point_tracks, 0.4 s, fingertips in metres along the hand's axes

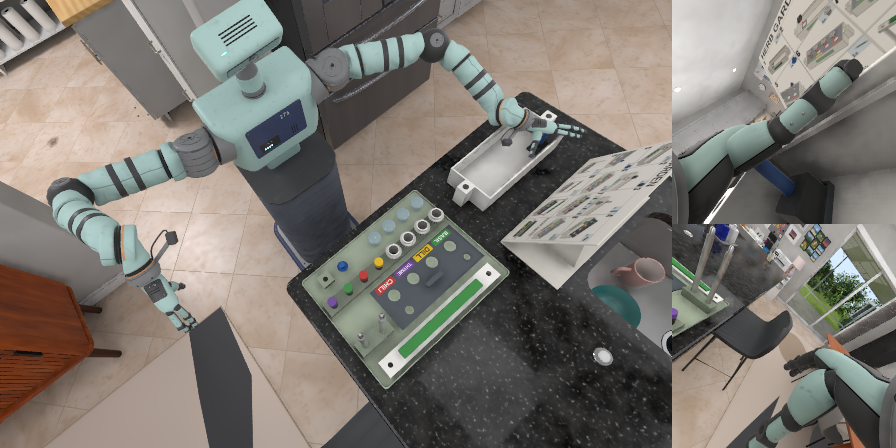R -338 185 760, 14 42 90, 44 79 -44, 81, tips 13 -10 103, 18 89 104, 3 90 105. L 678 -257 1064, 58 43 69, -79 7 61, 81, tips 102 -1 27, 22 -119 84, 3 -129 85. Base. Camera 1904, -13 -42 -90
0: (153.1, 291.8, 0.652)
1: (180.9, 285.0, 0.782)
2: (191.6, 324.6, 0.738)
3 thumb: (0.013, -0.010, 0.103)
4 index: (0.018, 0.089, 0.104)
5 middle: (0.003, 0.090, 0.105)
10: (542.4, 117.8, 0.981)
11: (529.8, 145.7, 1.095)
12: (567.1, 138.7, 1.033)
13 thumb: (0.102, -0.001, 0.027)
14 index: (0.022, -0.119, 0.084)
15 middle: (0.003, -0.129, 0.085)
base: (0.000, 0.000, 0.000)

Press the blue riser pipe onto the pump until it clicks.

0: (153.6, 292.1, 0.652)
1: (181.2, 285.2, 0.782)
2: (192.0, 324.9, 0.738)
10: (541.1, 122.0, 0.996)
11: (528.8, 149.0, 1.110)
12: (565.4, 142.4, 1.049)
14 index: (0.022, -0.120, 0.081)
15 middle: (0.003, -0.129, 0.086)
